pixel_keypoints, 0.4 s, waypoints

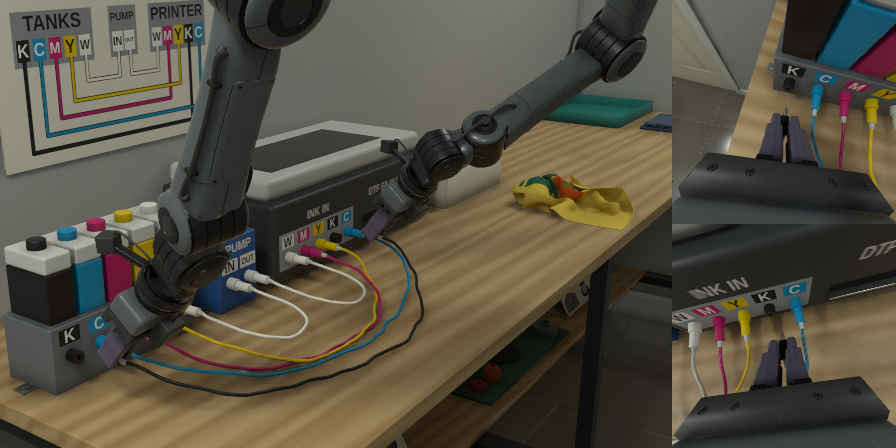R 70 11 1601, -50 61 61, 61 -24 75, 12. L -280 162 1120, -55 63 55, 52 -26 81, 12. Base. Camera 570, 0 -95 -30

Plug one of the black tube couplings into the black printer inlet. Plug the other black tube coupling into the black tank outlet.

R557454510517519510522515505 L299619514269693512256702521 B500500500
